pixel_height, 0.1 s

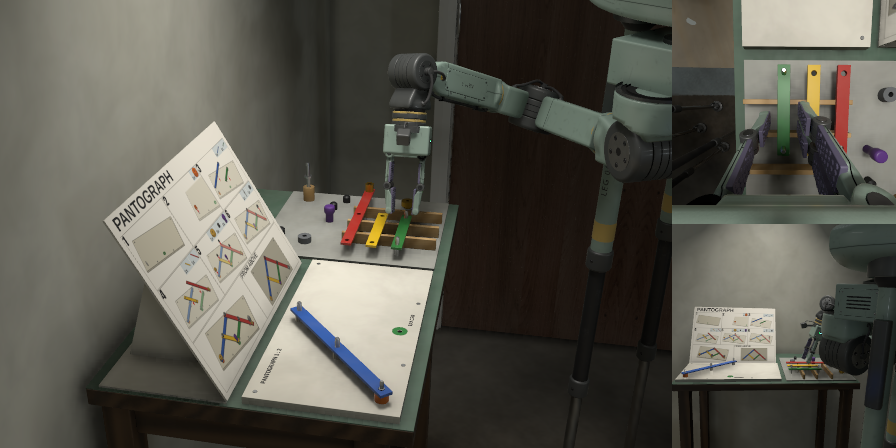R 125 629 1442, -6 95 -31, -98 0 21, 34. Base. Camera 706, 0 42 91, 100 0 0

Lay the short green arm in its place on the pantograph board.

R402211060
